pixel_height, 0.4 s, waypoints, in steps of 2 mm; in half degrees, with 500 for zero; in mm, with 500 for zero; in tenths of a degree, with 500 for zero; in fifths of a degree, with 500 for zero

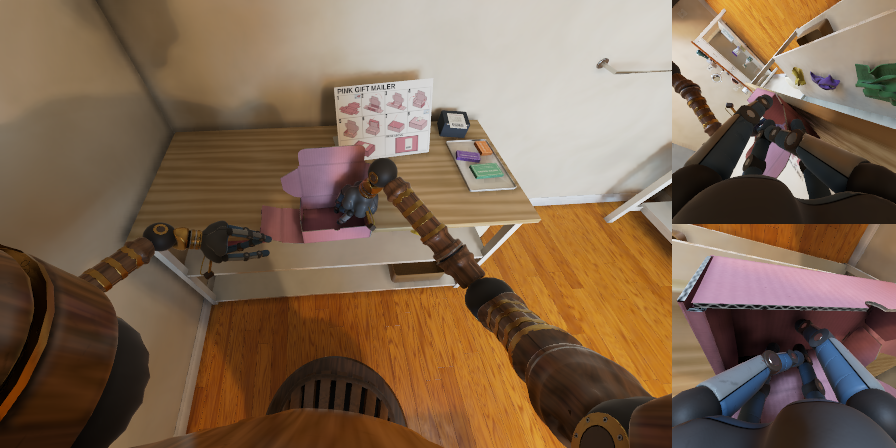R 40 779 588, -32 93 18, -81 -37 45, 0, tips 0 27 160, 31 5 189, -1 36 190, -28 4 189. L -255 764 449, 86 48 19, -47 88 -10, 0, tips 0 -26 162, 32 -5 190, -1 -35 190, -32 -2 190. Base. Head 8 55. Camera 1608, 0 82 57, 100 0 0

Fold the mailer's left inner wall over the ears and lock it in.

R345216409499500499500t500500499i503495501m500498500r488492500 L262235445500511501500t500499499i500500500m500502499r500498499 B500500500 E501500
